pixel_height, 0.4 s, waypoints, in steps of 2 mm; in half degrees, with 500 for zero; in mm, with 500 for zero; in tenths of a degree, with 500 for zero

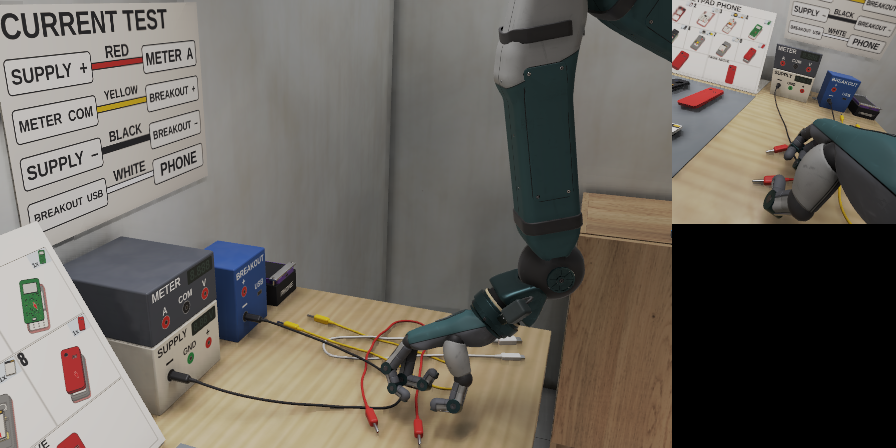R 103 480 673, -25 88 -40, -85 0 53, 15, tips 17 26 106, 17 68 108, 6 44 74. Base. Camera 1330, 0 33 94, 100 0 0

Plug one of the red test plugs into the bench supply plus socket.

R416430409500500500501t500501500i500500500m500500499
